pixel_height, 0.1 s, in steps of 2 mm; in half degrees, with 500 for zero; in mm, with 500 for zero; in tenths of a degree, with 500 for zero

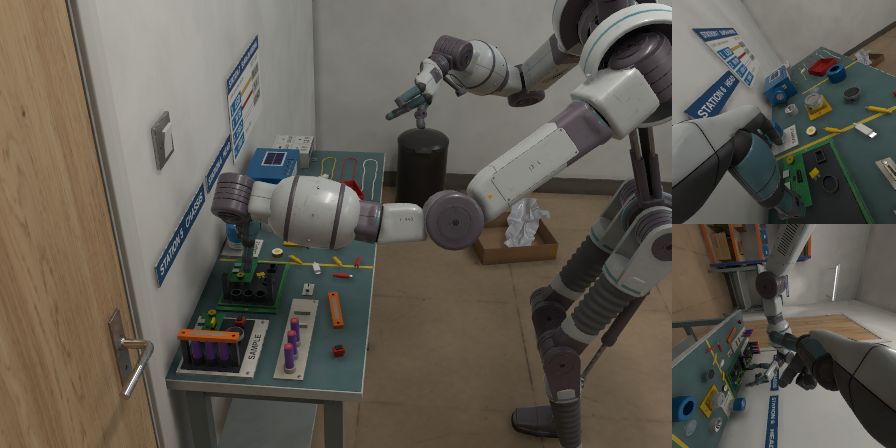R 135 704 1683, -82 55 -17, 0 -29 -96, 0, tips 81 107 104, 24 70 156, 8 55 93. L -216 915 1386, -6 99 8, 8 9 -99, 67, tips 21 4 153, 21 -113 155, 9 -54 92. Base. Camera 1807, 0 52 85, 100 1 0

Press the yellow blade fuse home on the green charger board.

R391112552t451443492i500501500m500500500 L247247445499501499488t500490500i500508500m500500500 B500500500
